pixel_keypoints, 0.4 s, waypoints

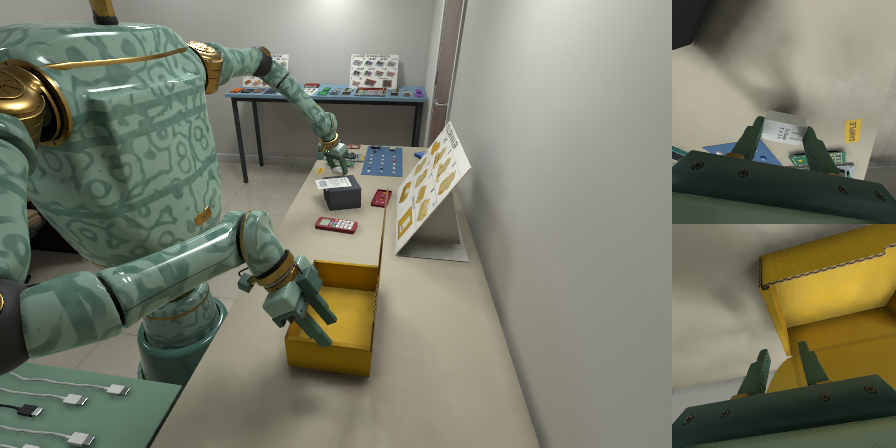R -17 177 598, 55 76 34, 17 -51 85, 40. L 12 -216 1386, 26 65 71, -75 -33 57, 53. Base. Camera 1416, -1 -86 -51

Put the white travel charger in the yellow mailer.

R436594417 L492360432496399434507404434 B500500500
